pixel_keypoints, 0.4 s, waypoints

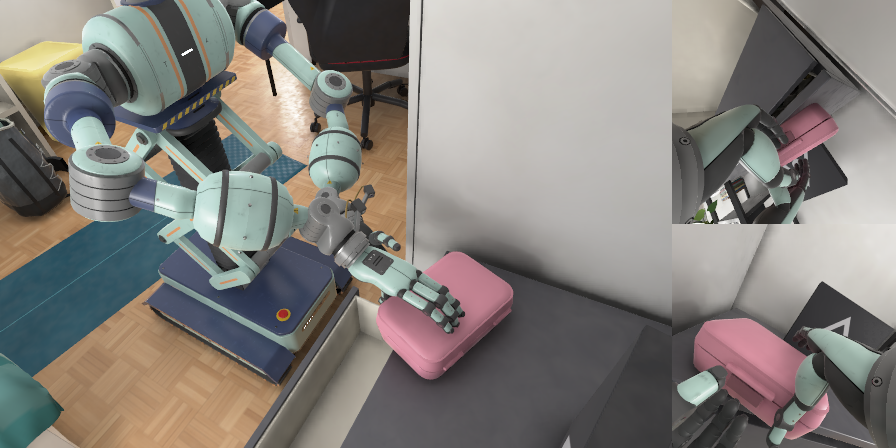R 136 142 713, 45 76 47, 64 9 -76, 96, tips 7 -21 114, 21 131 106, 4 130 109, -13 132 104. L 117 68 780, 41 12 -91, -35 -89 -28, 44, tips 15 -18 124, 21 -76 125, 4 -76 125, -12 -77 121. Camera 1385, -10 -71 -70

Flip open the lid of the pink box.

R555546488554610493610637497t507487493i500500500m500500499r500500500 L531537500557533501568574499t500500500i500500500m500500500r500500500
